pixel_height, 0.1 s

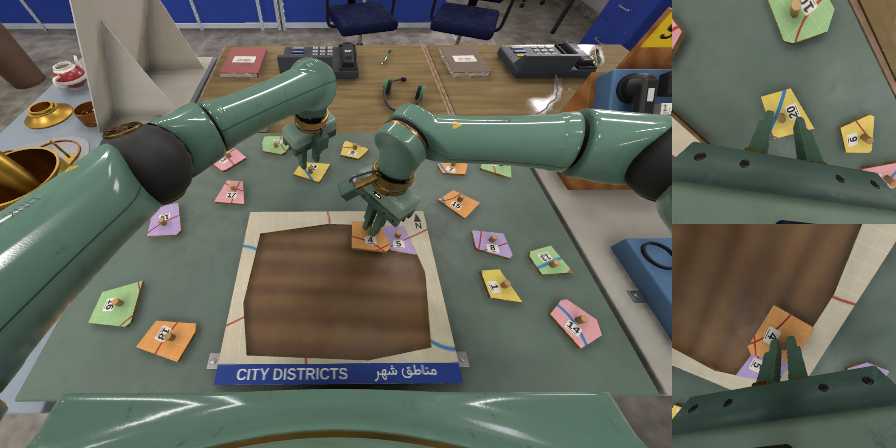R 73 452 286, -14 98 -10, -64 -1 77, 10. L -66 452 481, -11 98 15, 77 -1 64, 29. Base. Head 0 57. Camera 500, 0 84 54, 100 0 0

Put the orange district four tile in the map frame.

R370226047500499500490 L308160047500500500500 B500500500
